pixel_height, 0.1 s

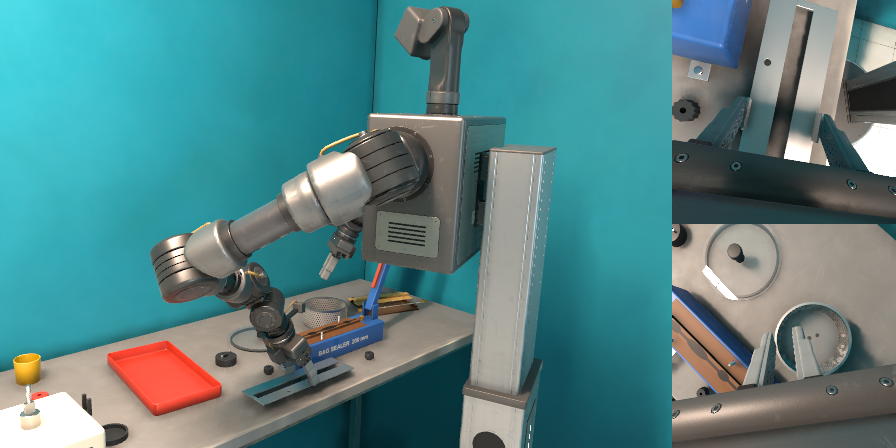R -15 487 1669, -44 89 -8, -18 0 98, 20. L -58 618 1286, 35 87 35, 70 0 -71, 79. Base. Camera 656, 1 20 98, 100 -4 0

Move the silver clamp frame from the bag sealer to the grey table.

R324273168 L300379021500500500490 B500500500
